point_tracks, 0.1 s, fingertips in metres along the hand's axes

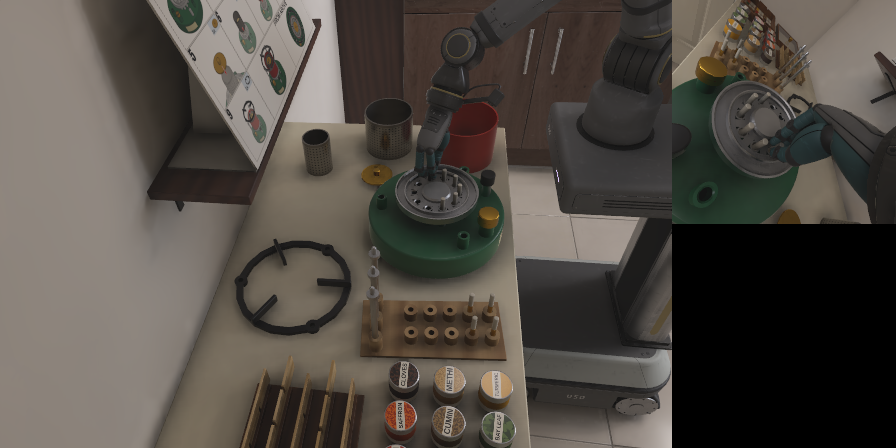R 175 -98 990, 8 70 71, -62 59 -51, 1, tips 13 32 105, 20 44 106, 5 47 106. Base. Camera 775, -9 -69 -71
0: (433.4, 114.8, 0.904)
1: (433.2, 166.7, 0.995)
2: (427.1, 172.8, 0.984)
3 thumb: (0.013, 0.032, 0.105)
4 index: (0.020, 0.044, 0.106)
5 middle: (0.005, 0.047, 0.106)
base: (0.000, 0.000, 0.000)

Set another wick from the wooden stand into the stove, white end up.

0: (433.6, 109.4, 0.897)
1: (433.8, 161.8, 0.988)
2: (426.8, 168.8, 0.976)
3 thumb: (0.013, 0.030, 0.105)
4 index: (0.020, 0.046, 0.106)
5 middle: (0.005, 0.049, 0.106)
